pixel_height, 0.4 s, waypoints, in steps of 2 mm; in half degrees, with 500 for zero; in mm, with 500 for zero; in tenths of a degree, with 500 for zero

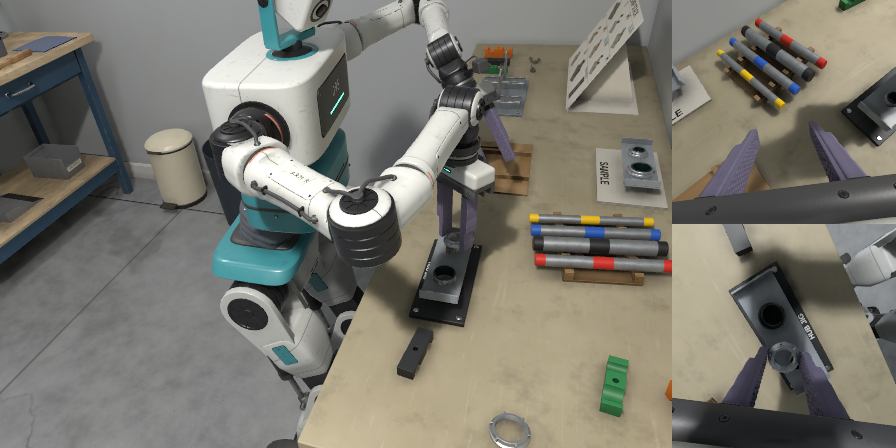R 163 632 812, 0 100 0, -53 0 85, 45. L 287 606 1025, 38 80 -46, -77 0 -63, 70. Base. Camera 1584, -6 58 81, 100 10 0

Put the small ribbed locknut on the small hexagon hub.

R452235464501484500490 L496161489500500500500 B500500500
